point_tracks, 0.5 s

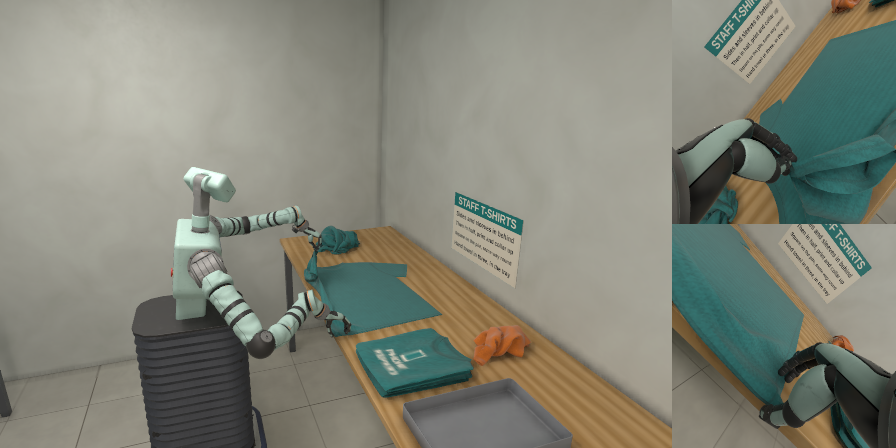R 11 423 1760, 15 93 34, 94 -24 24, 43, tips 13 12 104, 17 67 105, 3 67 106. L -101 121 2175, 1 95 31, -99 6 -15, 0, tips 12 -45 100, 19 -46 105, 4 -40 103. Base. Camera 960, -1 -95 -31
0: (333.1, 304.9, 1.719)
1: (330.2, 333.9, 1.752)
2: (345.3, 329.1, 1.767)
3: (0.013, 0.012, 0.104)
4: (0.017, 0.067, 0.105)
5: (0.003, 0.067, 0.106)
10: (313.3, 224.4, 2.138)
11: (312.0, 248.3, 2.173)
12: (316.1, 248.0, 2.176)
13: (0.012, -0.045, 0.100)
14: (0.019, -0.046, 0.105)
15: (0.004, -0.040, 0.103)
base: (0.000, 0.000, 0.000)

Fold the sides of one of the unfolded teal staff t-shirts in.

0: (333.3, 305.4, 1.719)
1: (330.4, 334.4, 1.753)
2: (345.4, 329.6, 1.768)
3: (0.013, 0.011, 0.104)
13: (0.017, -0.066, 0.085)
14: (0.016, -0.024, 0.093)
15: (0.004, -0.034, 0.099)
